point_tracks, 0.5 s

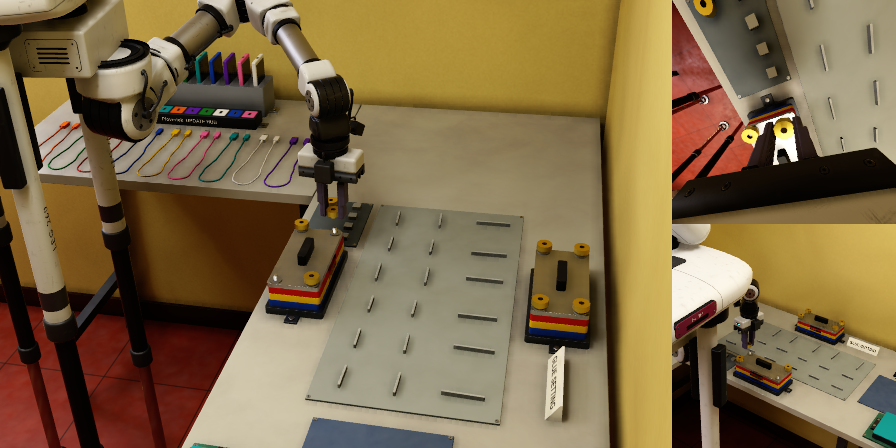R -5 -26 1667, 4 86 50, 94 15 -32, 24. Base. Camera 929, -4 -86 -51
0: (329.7, 150.2, 1.606)
1: (321.2, 207.2, 1.674)
2: (343.6, 210.5, 1.659)
base: (0.000, 0.000, 0.000)

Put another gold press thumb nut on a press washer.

0: (330.5, 159.8, 1.605)
1: (327.8, 218.3, 1.666)
2: (338.6, 218.0, 1.665)
